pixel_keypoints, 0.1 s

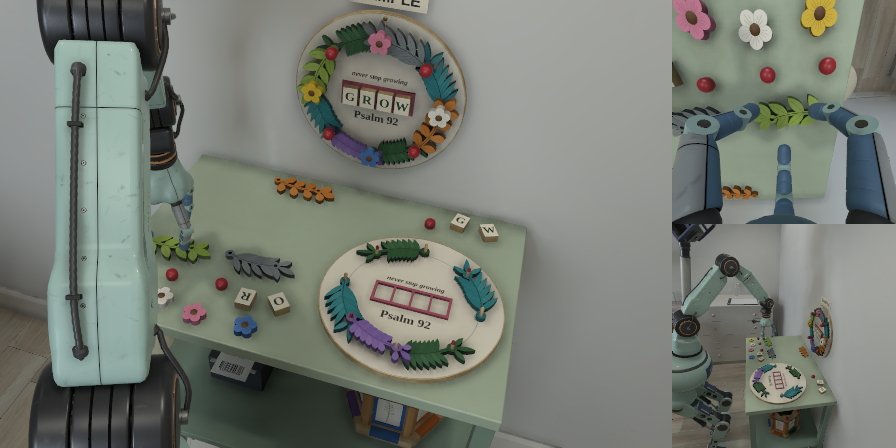R -282 10 1093, -3 74 67, -63 -53 57, 63, tips 0 -39 147, 34 20 147, -34 20 147. Base. Camera 812, 4 -74 -67

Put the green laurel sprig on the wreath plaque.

R316430520338528522315494517t500500500i500500500m500500500 B500500500
